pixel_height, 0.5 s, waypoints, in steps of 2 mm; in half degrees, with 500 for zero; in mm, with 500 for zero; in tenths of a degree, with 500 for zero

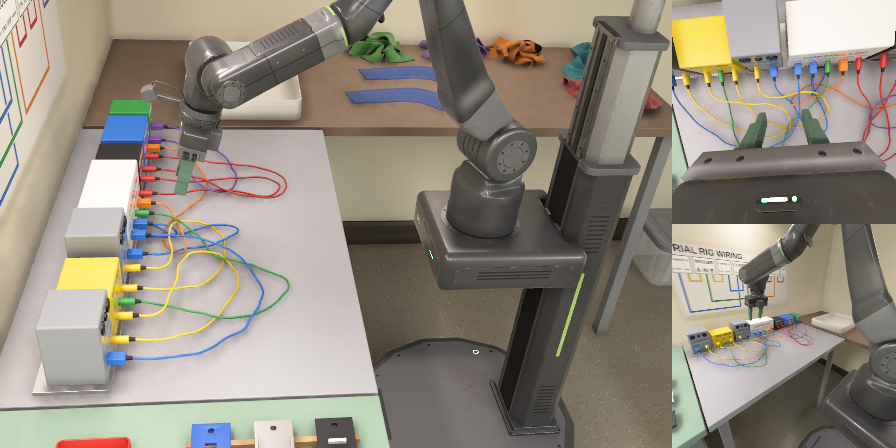R -229 703 1150, -27 96 -3, -12 0 99, 50. Base. Camera 1689, 4 56 83, 100 -6 0

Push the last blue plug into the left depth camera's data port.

R192150499501500500500
